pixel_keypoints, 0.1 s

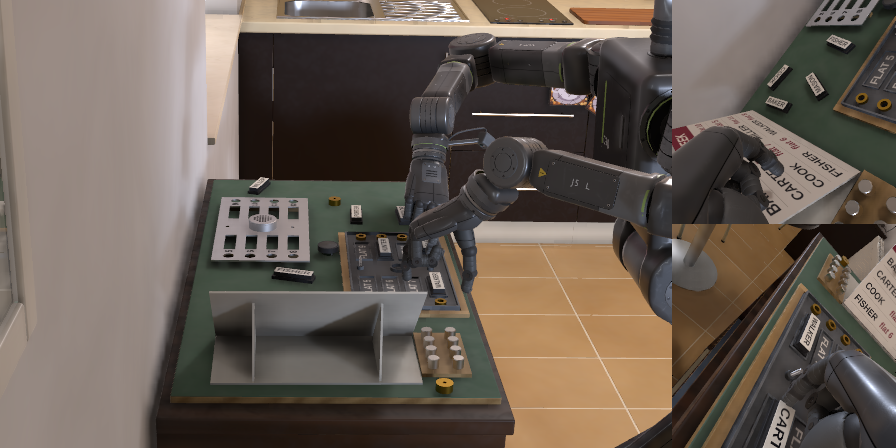R 164 26 2004, -14 90 41, 3 42 -91, 43, tips 15 5 125, 15 81 125, 7 45 63, -10 42 56, -22 42 51. L 144 77 1606, -3 93 36, 92 17 -36, 51, tips 15 -2 124, 15 -92 126, 6 -44 74, -10 -40 66, -22 -39 59. Base. Camera 804, 3 -93 -37

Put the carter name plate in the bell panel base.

R602433501589516497592533504t501512500i501488499m500499501r500500500l501499500 L604462500623586500574572501t500500500i500499500m500500500r500500500l500500500 B500500500
